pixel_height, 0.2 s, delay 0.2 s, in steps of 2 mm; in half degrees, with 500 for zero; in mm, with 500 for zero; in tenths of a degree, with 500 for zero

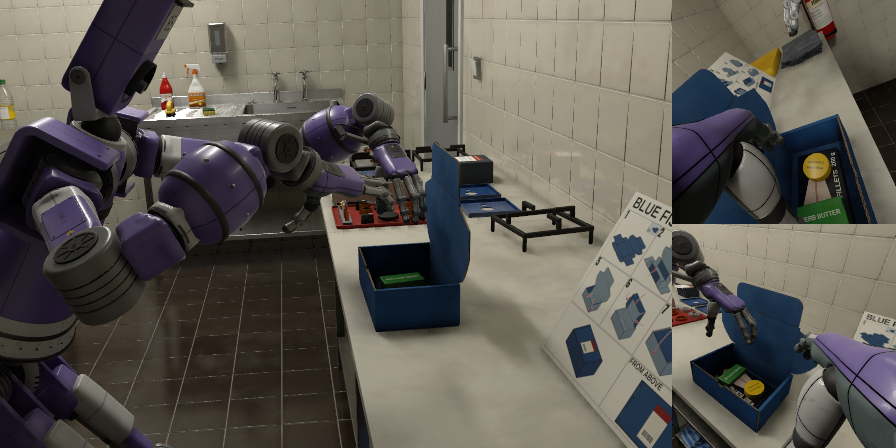R -13 320 1127, -3 89 46, 92 -16 37, 96, tips 15 -36 107, 21 130 108, 4 130 109, -13 131 105. L 100 385 1384, 0 100 -9, -42 8 90, 96, tips 15 13 123, 21 -106 124, 4 -107 125, -13 -107 122. Base. Camera 1420, -1 28 96, 100 4 0

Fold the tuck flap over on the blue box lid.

R356232537522522515500t500500500i500500500m500500500r500500500 L389202529495485501500t500499500i500501500m500500500r500500500
